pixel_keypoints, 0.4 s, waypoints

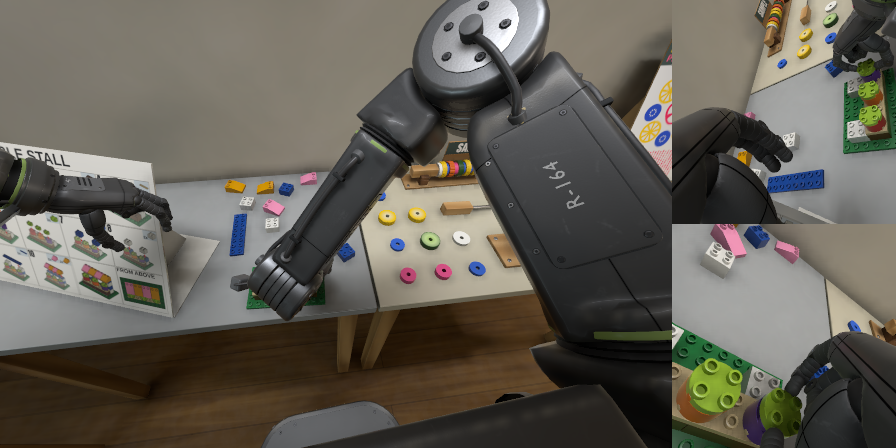R -54 109 521, 0 64 77, 21 -75 63, 17, tips 15 19 91, 14 59 92, 5 37 53, -8 36 47, -18 35 43. L -298 16 404, 0 64 77, -77 49 -41, 54, tips 12 -6 104, 20 -73 105, 6 -73 105, -8 -34 55, -18 -33 50. Base. Head -10 50. Camera 522, 0 -64 -77

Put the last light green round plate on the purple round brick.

R462519436467593440473561454t499491500i499508500m500499504r500499502l500499502 L249421498278534496332495501t500500500i500500500m500500500r500500500l500500500 B500500500
